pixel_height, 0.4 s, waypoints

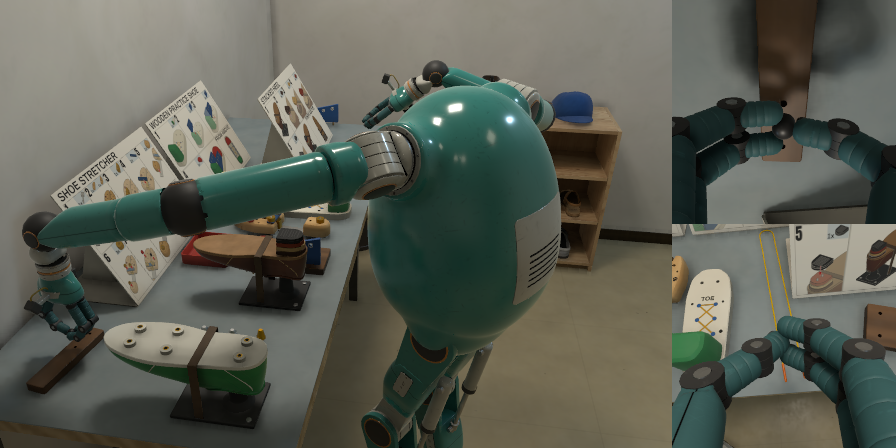R 93 613 1736, -75 64 16, 21 0 98, 0, tips 0 -5 145, 12 3 146, -12 4 146. L -524 786 988, 1 100 0, -94 1 35, 5, tips 0 14 129, 12 -9 131, -12 -8 131. Base. Camera 834, 0 48 88, 100 0 0

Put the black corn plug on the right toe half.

Rt500501499i500498499m500499500 L070321077500509500495t500498499i500504498m500502499 B500500500
